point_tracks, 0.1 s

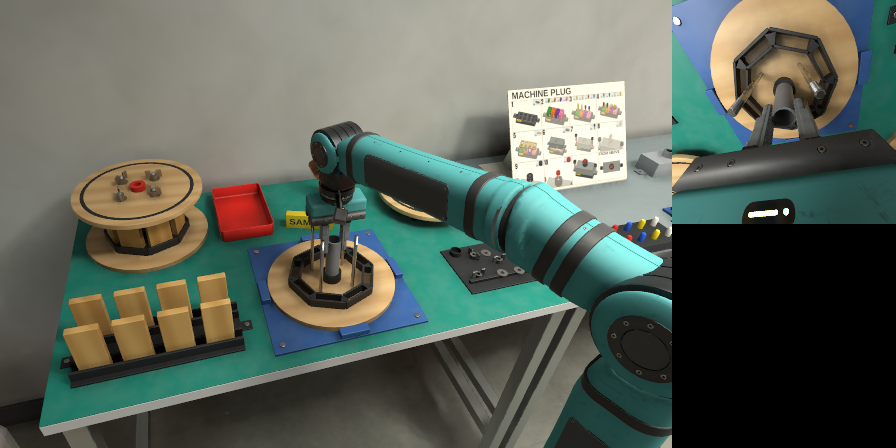R -5 43 971, -5 80 60, -95 15 -27, 28. Camera 728, 5 -80 -60
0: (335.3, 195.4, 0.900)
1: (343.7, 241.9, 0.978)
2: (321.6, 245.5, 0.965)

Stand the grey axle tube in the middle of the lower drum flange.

0: (335.0, 195.2, 0.901)
1: (346.5, 241.1, 0.980)
2: (318.0, 245.8, 0.964)
